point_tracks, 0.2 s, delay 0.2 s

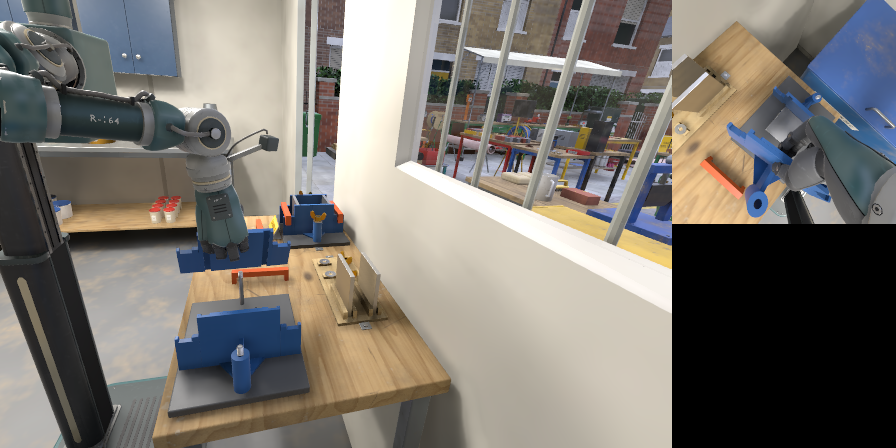R -187 38 621, -15 47 87, 33 85 -41, 5, tips 17 35 124, 22 55 127, 4 54 126, -13 52 123, -27 49 109. Base. Camera 478, 6 -92 -38
0: (228.7, 211.5, 0.517)
1: (235.8, 237.3, 0.626)
2: (238.4, 248.9, 0.616)
3: (0.017, 0.035, 0.124)
4: (0.022, 0.055, 0.127)
5: (0.004, 0.054, 0.126)
6: (-0.013, 0.052, 0.123)
7: (-0.027, 0.049, 0.109)
base: (0.000, 0.000, 0.000)

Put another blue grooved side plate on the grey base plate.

0: (224.7, 228.3, 0.506)
1: (236.3, 258.0, 0.610)
2: (237.7, 267.4, 0.600)
3: (0.020, 0.069, 0.106)
4: (0.019, 0.033, 0.116)
5: (0.005, 0.042, 0.120)
6: (-0.012, 0.044, 0.120)
7: (-0.027, 0.050, 0.109)
